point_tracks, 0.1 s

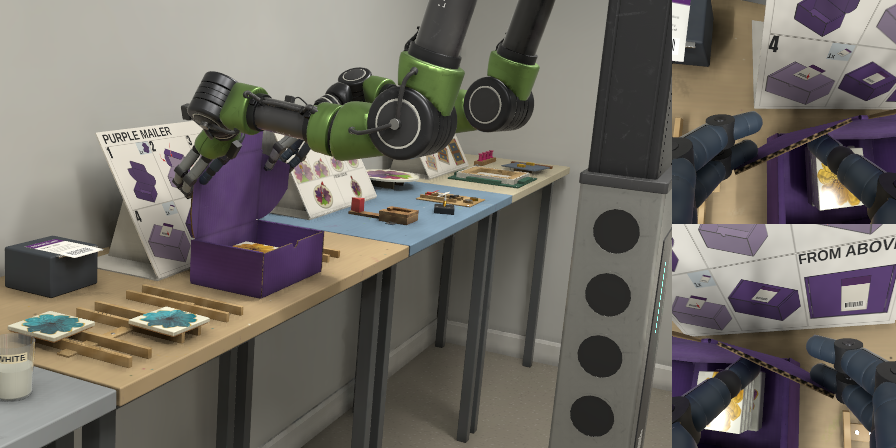R -126 -122 1886, -67 72 20, 31 2 95, 34, tips 0 -26 145, 12 24 147, -12 26 147. L -252 -75 1635, -45 64 62, 54 -35 76, 34, tips 0 26 145, 12 -24 147, -12 -26 147. Base. Camera 491, 6 -97 -21
0: (312.8, 121.3, 1.862)
1: (269.6, 163.0, 1.861)
2: (279.4, 165.2, 1.912)
3: (0.000, -0.026, 0.145)
4: (0.012, 0.024, 0.147)
5: (-0.012, 0.026, 0.147)
10: (219.7, 134.3, 1.561)
11: (204.5, 176.6, 1.656)
12: (184.9, 186.1, 1.614)
13: (0.000, 0.026, 0.145)
14: (0.012, -0.024, 0.147)
15: (-0.012, -0.026, 0.147)
base: (0.000, 0.000, 0.000)

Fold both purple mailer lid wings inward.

0: (314.4, 122.3, 1.852)
1: (269.8, 162.7, 1.857)
2: (282.8, 167.6, 1.903)
3: (0.000, -0.025, 0.145)
4: (0.012, 0.025, 0.147)
5: (-0.012, 0.023, 0.146)
10: (226.2, 134.4, 1.564)
11: (206.3, 175.1, 1.657)
12: (192.0, 187.7, 1.615)
13: (0.000, 0.026, 0.146)
15: (-0.012, -0.024, 0.147)
